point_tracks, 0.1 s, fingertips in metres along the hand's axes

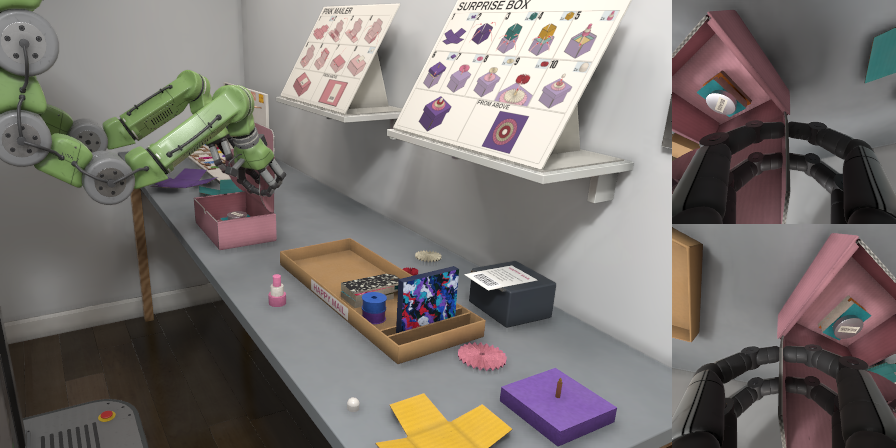R -173 -82 1434, 20 72 67, -86 -19 47, 0, tips 19 -8 130, 18 6 130, -18 7 131, -18 -8 130. L -283 -154 1640, 43 87 24, 10 -31 95, 0, tips 19 8 130, 18 -6 130, -18 -7 131, -18 8 130. Base. Camera 533, 1 -94 -33
0: (250.4, 151.0, 1.354)
1: (268.3, 190.5, 1.429)
2: (261.8, 189.2, 1.438)
3 thumb: (0.019, -0.008, 0.130)
4 index: (0.018, 0.006, 0.130)
5 middle: (-0.018, 0.007, 0.131)
6 ring: (-0.018, -0.008, 0.130)
10: (214.5, 130.1, 1.611)
11: (235.7, 167.9, 1.649)
12: (233.9, 169.5, 1.631)
13 thumb: (0.019, 0.008, 0.130)
14 index: (0.018, -0.006, 0.130)
15 middle: (-0.018, -0.007, 0.131)
16 ring: (-0.018, 0.008, 0.130)
base: (0.000, 0.000, 0.000)

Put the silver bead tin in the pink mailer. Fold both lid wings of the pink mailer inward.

0: (244.2, 150.2, 1.365)
1: (265.7, 190.4, 1.432)
2: (260.5, 188.7, 1.445)
3 thumb: (0.018, 0.006, 0.119)
4 index: (0.018, -0.016, 0.112)
5 middle: (-0.018, -0.017, 0.112)
6 ring: (-0.018, 0.016, 0.113)
10: (212.9, 131.4, 1.591)
11: (234.7, 168.4, 1.641)
12: (234.4, 170.1, 1.623)
13 thumb: (0.018, -0.006, 0.119)
14 index: (0.018, 0.016, 0.113)
15 middle: (-0.018, 0.017, 0.112)
16 ring: (-0.018, -0.016, 0.113)
